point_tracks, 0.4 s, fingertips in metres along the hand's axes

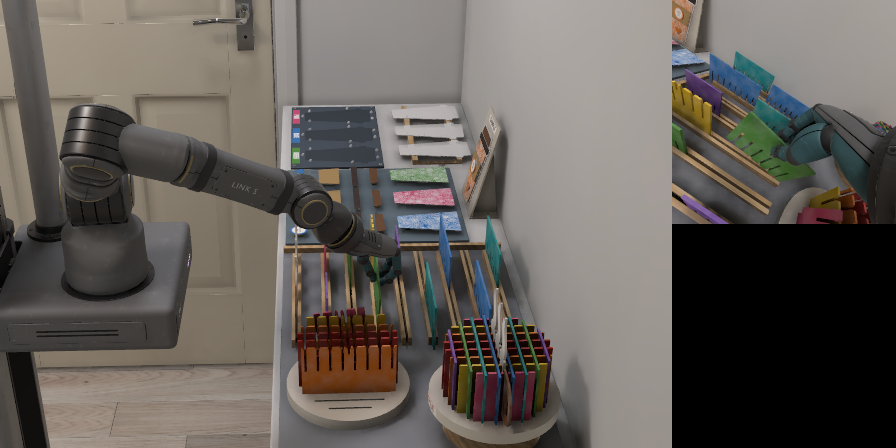R 66 82 1697, 2 68 73, 100 -5 2, 0, tips 12 33 105, 18 45 105, 4 45 105. Base. Camera 1811, 0 -87 -49
0: (377.6, 222.9, 1.609)
1: (370.4, 274.9, 1.697)
2: (383.0, 274.3, 1.697)
3 thumb: (0.012, 0.033, 0.105)
4 index: (0.018, 0.045, 0.105)
5 middle: (0.004, 0.045, 0.105)
base: (0.000, 0.000, 0.000)

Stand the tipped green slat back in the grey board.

0: (377.7, 211.4, 1.649)
1: (372.1, 275.7, 1.712)
2: (384.6, 275.1, 1.713)
3 thumb: (0.012, 0.044, 0.101)
4 index: (0.017, 0.040, 0.103)
5 middle: (0.004, 0.040, 0.103)
base: (0.000, 0.000, 0.001)
